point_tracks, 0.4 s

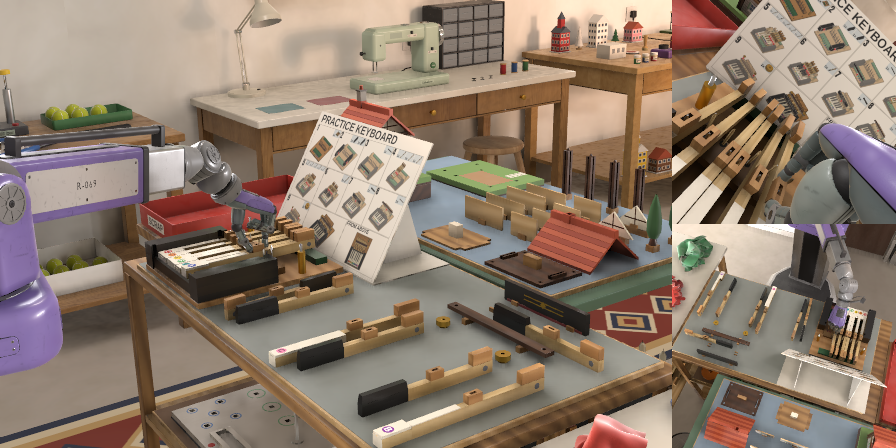R -161 40 1924, 7 94 33, 83 -24 50, 5, tips 15 29 121, 15 65 122, 7 33 70, -8 29 64, -17 31 56. Base. Camera 714, -4 -95 -31
0: (250.2, 186.5, 1.885)
1: (250.9, 244.2, 1.918)
2: (261.7, 241.1, 1.930)
3: (0.015, 0.029, 0.121)
4: (0.015, 0.065, 0.122)
5: (0.007, 0.033, 0.070)
6: (-0.008, 0.029, 0.064)
7: (-0.017, 0.031, 0.056)
base: (0.000, 0.000, 0.000)

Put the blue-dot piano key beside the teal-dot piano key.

0: (250.0, 184.3, 1.883)
1: (252.0, 241.7, 1.917)
2: (260.6, 239.3, 1.927)
3: (0.016, 0.038, 0.119)
4: (0.017, 0.054, 0.120)
5: (0.007, 0.032, 0.071)
6: (-0.009, 0.029, 0.062)
7: (-0.017, 0.031, 0.057)
